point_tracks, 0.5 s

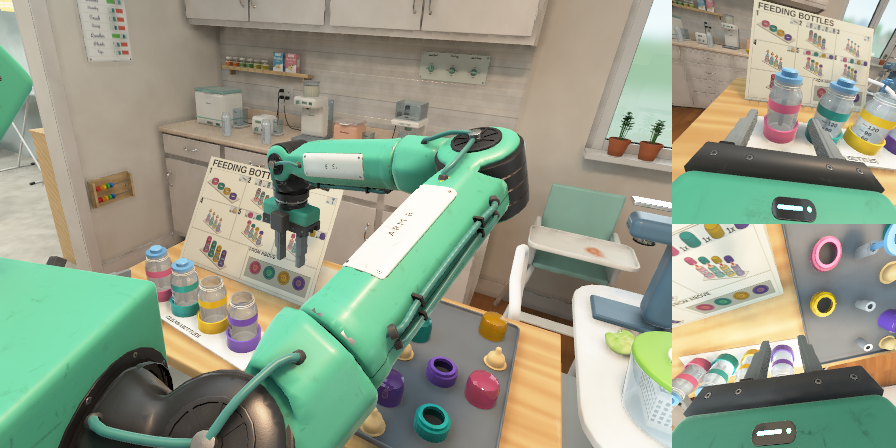R -95 69 833, -6 90 42, 83 28 -48, 40. L -442 128 881, 55 -23 80, 83 29 -48, 76. Base. Camera 585, 6 -91 -42
0: (290.3, 202.9, 0.782)
1: (278.7, 251.5, 0.847)
2: (300.9, 260.7, 0.818)
10: (77.3, 301.8, 0.784)
11: (148.3, 288.6, 0.858)
12: (122.8, 273.0, 0.904)
base: (0.000, 0.000, 0.000)

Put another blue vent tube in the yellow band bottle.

0: (353.6, 211.1, 0.782)
1: (337.3, 259.2, 0.847)
2: (361.7, 268.6, 0.818)
10: (77.5, 301.7, 0.784)
11: (148.5, 288.5, 0.857)
12: (122.9, 272.9, 0.903)
